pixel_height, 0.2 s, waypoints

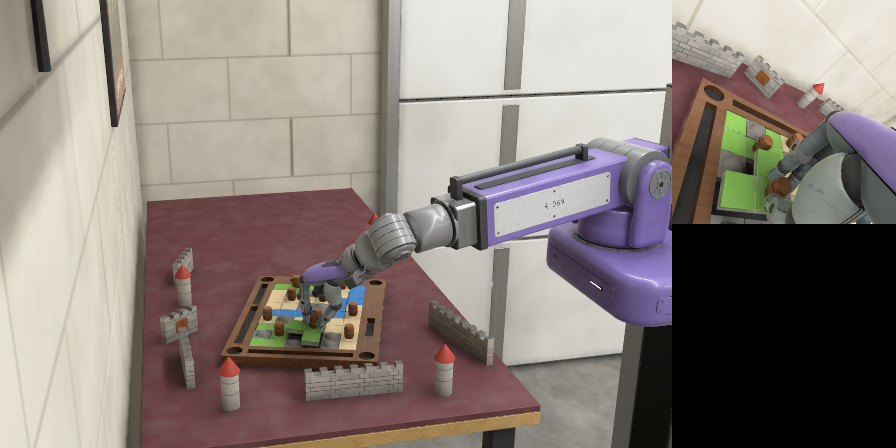R -41 613 1310, -14 98 13, -85 -19 49, 9, tips 15 36 121, 23 60 122, 6 60 123, -8 29 64, -17 31 56. Base. Camera 672, 0 32 95, 100 1 0

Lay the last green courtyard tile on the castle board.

R315319055500500500491t500516493i499492498m500490496r500500499l501500501 B500500500
